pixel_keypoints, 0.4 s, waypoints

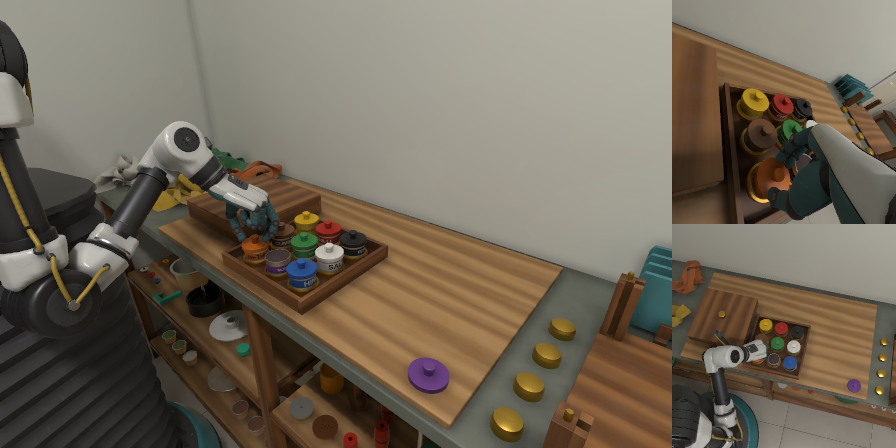R -169 21 788, 3 89 45, 99 -7 7, 33, tips 15 23 124, 24 71 126, 6 70 126, -10 43 59, -22 40 53. Base. Camera 456, -3 -89 -45

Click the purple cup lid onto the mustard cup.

R407402474401489476430487476i500501500m500501500r500497505l501499505 B500500500
